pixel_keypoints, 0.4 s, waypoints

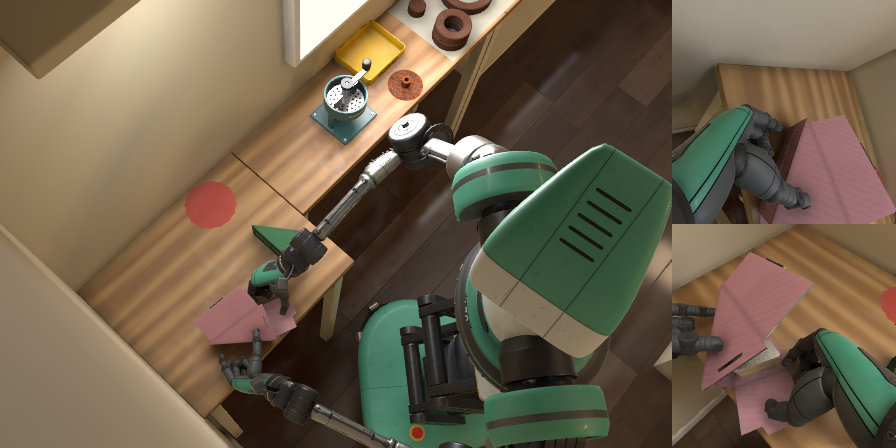R -151 189 1648, 5 78 62, -93 -19 31, 31, tips 15 15 124, 15 78 125, 6 44 74, -10 40 66, -21 39 59. L -212 269 1581, -28 -73 62, 76 -56 -32, 62, tips 16 5 124, 15 -99 125, 6 -43 74, -10 -40 66, -22 -39 59. Base. Camera 1635, 4 -36 -93

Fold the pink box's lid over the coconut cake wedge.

R427564505444627503422618505i498515500m500500499r500500500l500500500 L412757494416671498385701493t499500499i500501500m500500500r500500500l500500500 B500500499
